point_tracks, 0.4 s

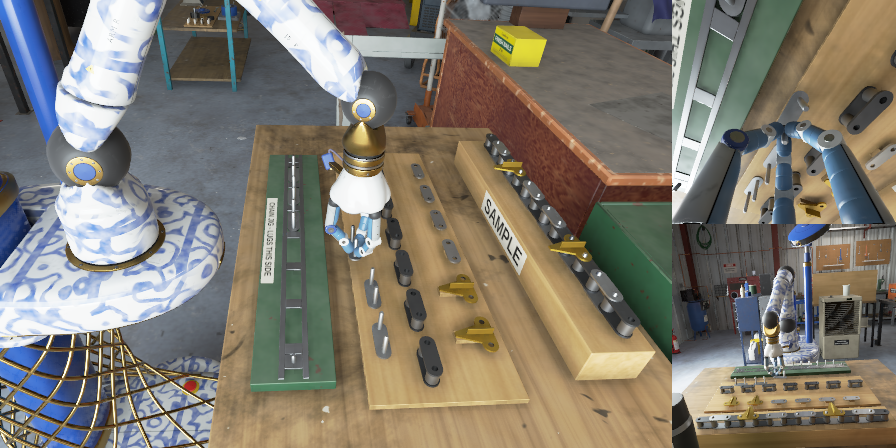R 33 35 754, -4 79 61, 100 -1 8, 3, tips 0 -9 146, 8 5 147, -9 5 146. Base. Camera 533, 5 -80 -60
0: (360.2, 183.0, 0.681)
1: (347.6, 244.2, 0.753)
2: (361.6, 244.0, 0.755)
3: (0.000, -0.009, 0.146)
4: (0.008, 0.005, 0.147)
5: (-0.009, 0.005, 0.146)
base: (0.000, 0.000, 0.000)

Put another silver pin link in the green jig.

0: (308.6, 180.1, 0.666)
1: (301.4, 240.3, 0.743)
2: (313.6, 240.2, 0.745)
3: (0.000, -0.004, 0.144)
4: (0.000, 0.001, 0.143)
5: (-0.003, 0.001, 0.143)
